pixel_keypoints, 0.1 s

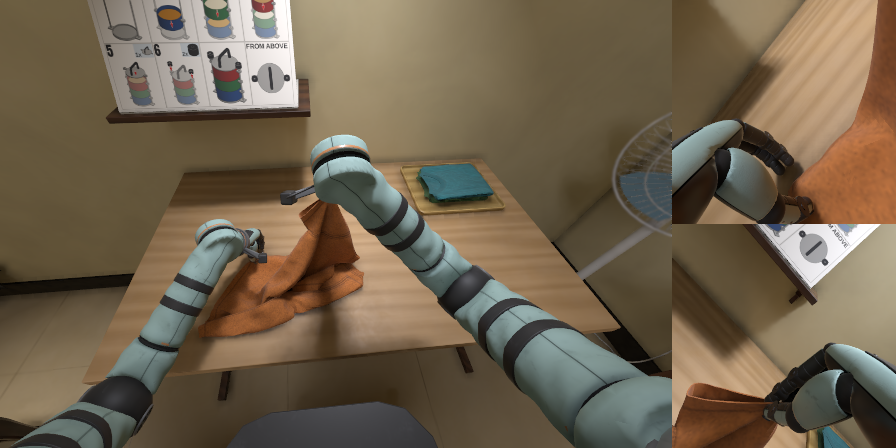R -17 -64 527, -3 49 87, -8 -87 49, 0, tips 14 33 105, 18 41 105, 4 40 106. L -215 81 698, -1 66 75, -5 75 -66, 33, tips 13 -16 104, 18 -62 105, 4 -62 105. Base. Head -5 42. Camera 1383, 1 -66 -75

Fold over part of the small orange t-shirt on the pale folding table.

R491388500t500513496i499494498m500495497 L411500503419553507424534499t500500500i499500500m500500500
